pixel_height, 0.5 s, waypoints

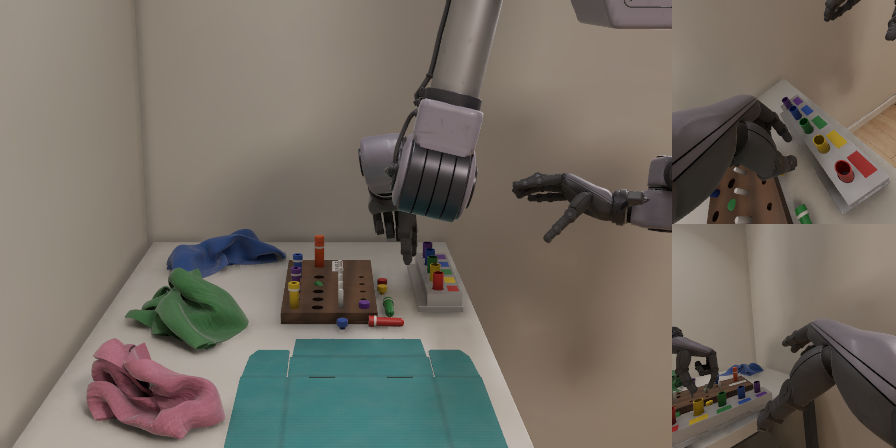R 360 401 1618, -89 44 -6, -36 -62 70, 96, tips 15 -12 123, 26 105 124, 5 106 125, -16 106 122, -40 102 103. L 125 452 1523, 13 99 4, -12 6 -99, 10, tips 15 -29 124, 22 -65 125, 5 -43 74, -11 -40 66, -27 -38 59. Base. Camera 533, 0 25 97, 100 0 0

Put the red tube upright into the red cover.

R533210131500500500500t500500500i500500500r500500500 L381295053499459485501t500501500i500501500m500500499r500500500l500500500
